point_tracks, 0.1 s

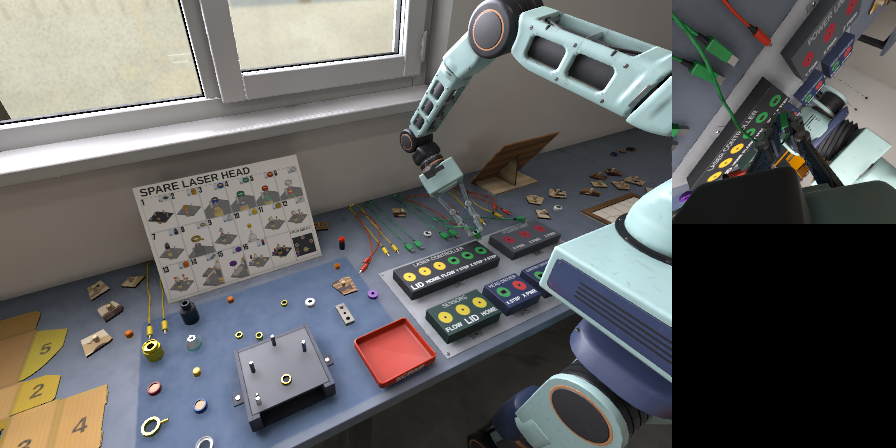R 347 9 843, 47 86 -19, 83 -50 -25, 13. Base. Camera 587, -4 -82 -57
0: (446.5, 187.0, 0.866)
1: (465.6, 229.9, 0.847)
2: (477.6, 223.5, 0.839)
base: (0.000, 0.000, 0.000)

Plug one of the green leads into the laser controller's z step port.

0: (444.3, 191.4, 0.859)
1: (463.6, 234.3, 0.830)
2: (470.6, 231.3, 0.832)
